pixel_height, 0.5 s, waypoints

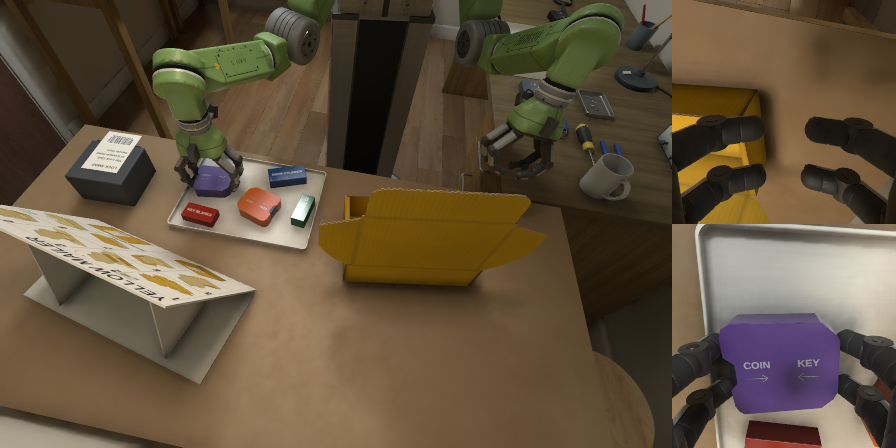R -240 615 535, 0 100 0, 100 0 -10, 76, tips 18 -48 147, 18 44 147, -18 45 147, -18 -45 146. L 367 511 488, -18 95 -25, 98 17 -6, 24, tips 18 20 130, 18 -20 130, -18 -19 130, -18 20 131. Base. Camera 642, 5 82 56, 100 -6 0

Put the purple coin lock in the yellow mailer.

R209165067500500500482t500515499i500478497m500478497r500523497 L503172131500500500499t500499500i500500500m500500500r500501500 B500500500
